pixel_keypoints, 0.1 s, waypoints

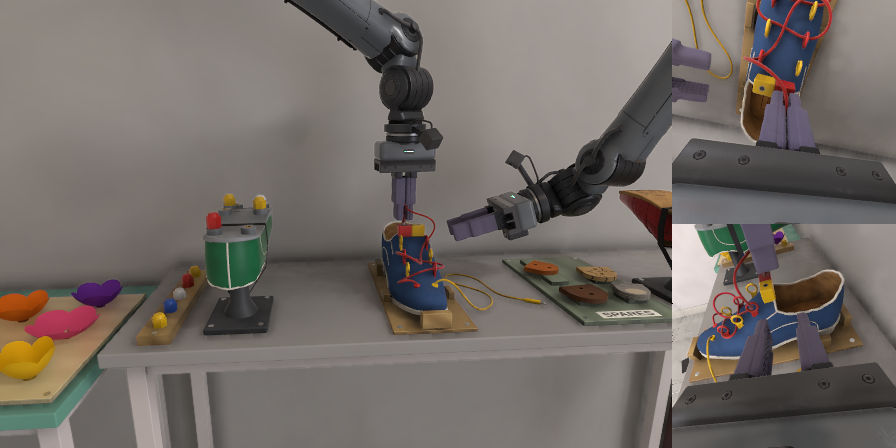R 218 9 801, -95 31 11, 3 -24 97, 30. L 118 -21 784, 1 97 24, -99 5 -13, 6. Base. Camera 311, -2 -97 -24

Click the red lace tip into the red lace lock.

R685475499 L571384467561484495572483494 B500500500
